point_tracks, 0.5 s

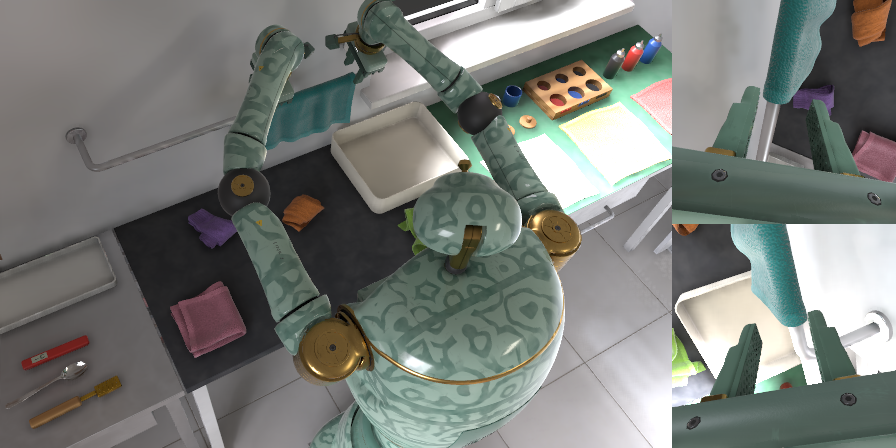R 41 -355 1492, -23 27 94, -42 -89 16, 39. L -152 -273 1417, -22 27 94, 43 89 -16, 40. Base. Camera 1451, 6 -56 -83
0: (367.2, 41.1, 1.379)
1: (358.5, 80.0, 1.487)
2: (347.5, 57.9, 1.496)
10: (272.6, 71.5, 1.304)
11: (271.1, 110.0, 1.412)
12: (259.9, 86.5, 1.421)
base: (0.000, 0.000, 0.000)

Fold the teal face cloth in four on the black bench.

0: (364.9, 42.2, 1.391)
1: (356.4, 80.7, 1.499)
2: (345.3, 58.8, 1.508)
10: (271.4, 72.0, 1.316)
11: (269.8, 109.9, 1.424)
12: (258.7, 86.5, 1.433)
